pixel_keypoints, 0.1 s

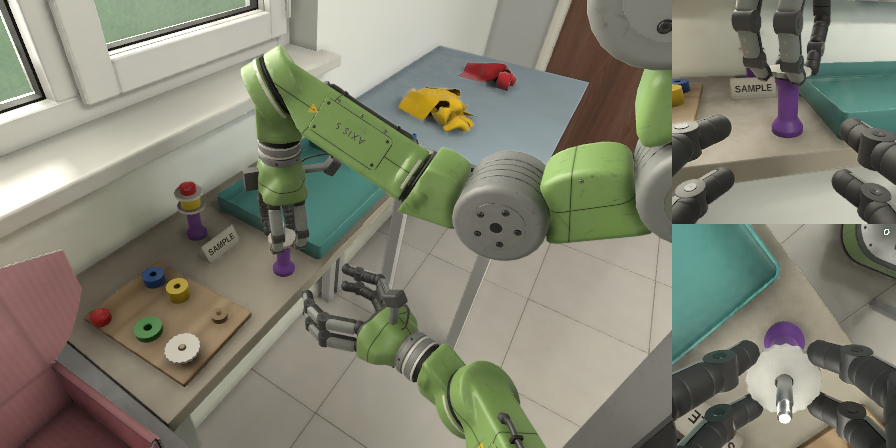R -87 19 698, -6 76 65, 34 62 -70, 28, tips 19 -22 146, 18 22 146, -18 22 146, -18 -22 146. L -9 105 653, -70 -41 59, 72 -42 56, 65, tips 18 41 147, 18 -40 147, -18 -40 147, -18 40 147. Base. Camera 548, 6 -76 -65

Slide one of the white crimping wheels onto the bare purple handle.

R444428504443510497449529512t499513495i500482494m500481493r500518494 L554667500514579502472623498t500501500i500500500m500500500r500500500 B500500500
